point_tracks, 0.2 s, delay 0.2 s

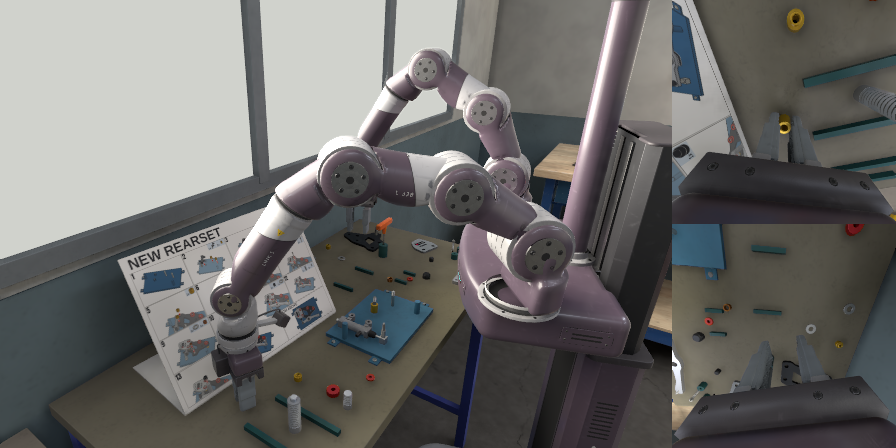R 64 9 1248, 0 93 38, -94 -13 30, 36. L -166 317 791, 0 92 39, 50 34 -80, 17. Base. Camera 623, 0 -92 -39
0: (358.1, 186.3, 1.203)
1: (366.4, 227.5, 1.240)
2: (347.9, 225.0, 1.257)
10: (238.1, 343.0, 0.744)
11: (247.4, 403.2, 0.777)
12: (240.6, 390.0, 0.806)
base: (0.000, 0.000, 0.000)

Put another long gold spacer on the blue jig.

0: (367.0, 173.1, 1.293)
1: (373.9, 212.3, 1.327)
2: (357.8, 209.0, 1.352)
10: (238.2, 343.1, 0.745)
11: (245.9, 400.1, 0.784)
12: (242.2, 392.9, 0.800)
